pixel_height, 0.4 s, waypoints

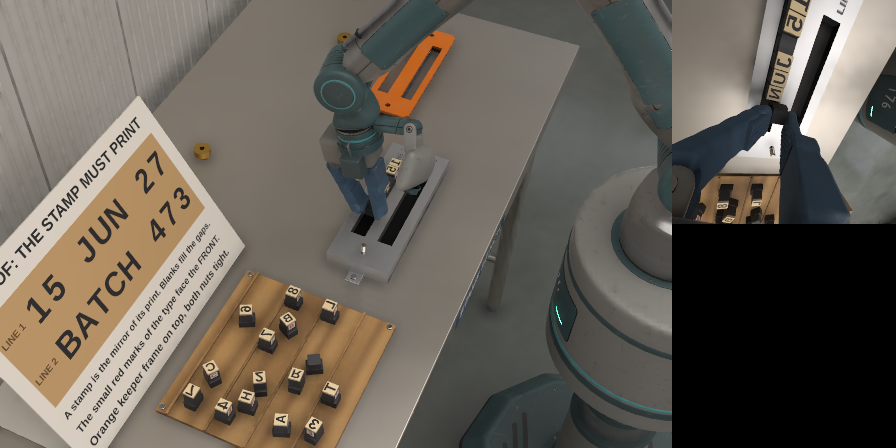R 66 1066 959, 21 97 -9, 88 -23 -41, 17. Base. Camera 1129, 0 76 66, 100 0 0

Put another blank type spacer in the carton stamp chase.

R372206059500500500495 B501501500
